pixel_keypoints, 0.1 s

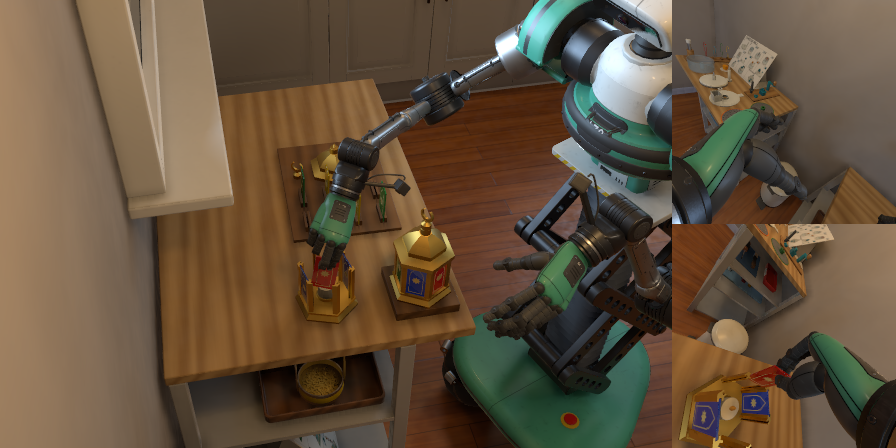R -17 74 1529, -30 72 63, -16 62 -77, 0, tips 14 38 124, 23 51 126, 7 52 125, -10 42 56, -22 42 51. L 247 104 1192, -79 29 54, 25 -65 71, 96, tips 15 12 123, 21 -106 124, 4 -106 125, -13 -107 122, -28 -104 102. Base. Camera 1298, -1 -72 -70

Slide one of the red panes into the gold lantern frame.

R503491503489553503488562504t502510496i499494498m499496498r500500500l501500500 L731570500661560500653641500 B500500500
